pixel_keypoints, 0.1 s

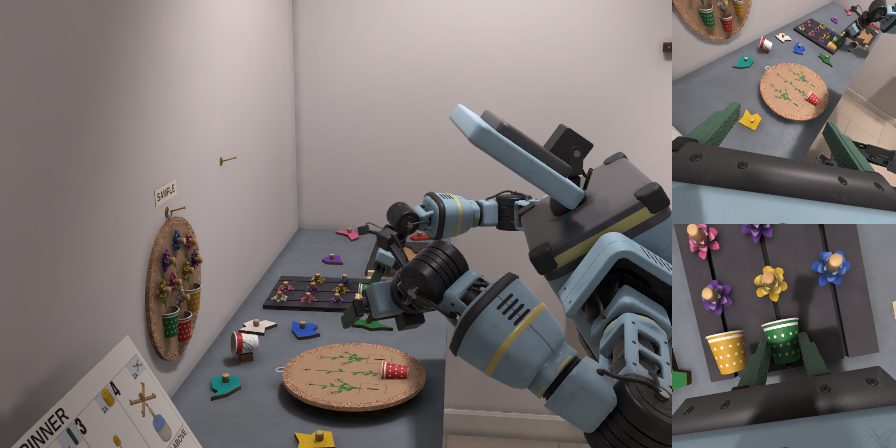R 94 169 2039, -38 88 29, 14 -26 96, 38. L 73 143 1214, -28 37 89, 93 -11 34, 110. Base. Camera 1506, -1 -97 -26

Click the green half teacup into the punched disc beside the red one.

R552527498533591500535581496 L573601500 B500500500
